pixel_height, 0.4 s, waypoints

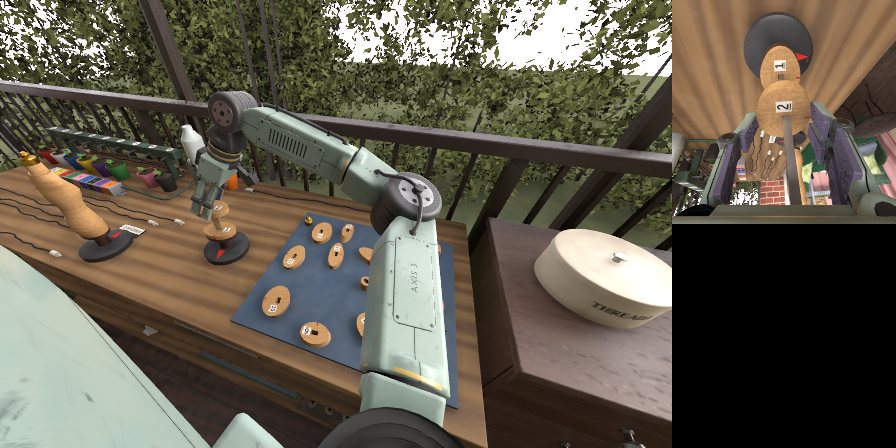R -314 342 473, -50 87 0, -14 -8 -99, 58. Base. Camera 505, 0 66 75, 100 0 0

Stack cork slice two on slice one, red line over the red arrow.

R217221103500500500494 B500500500
